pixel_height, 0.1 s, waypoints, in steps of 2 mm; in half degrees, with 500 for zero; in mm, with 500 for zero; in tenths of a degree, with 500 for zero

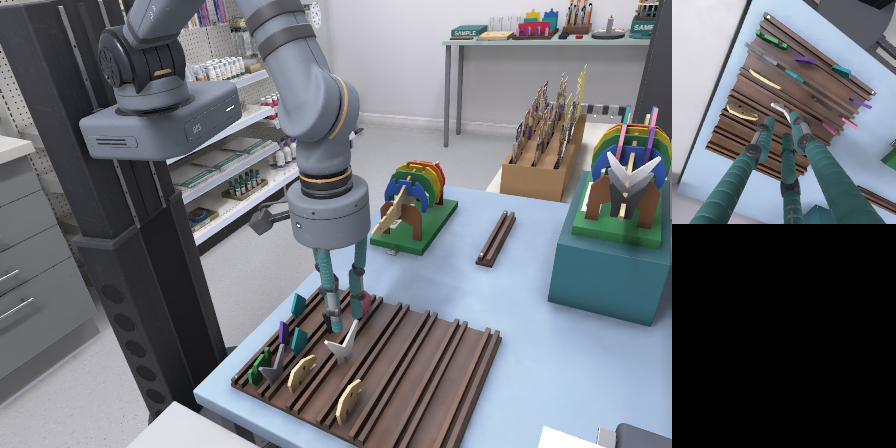R -33 439 514, 0 100 1, -68 0 73, 28. Base. Camera 1342, -5 49 87, 100 9 0

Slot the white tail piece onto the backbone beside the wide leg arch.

R341313451499501500500 B500500500
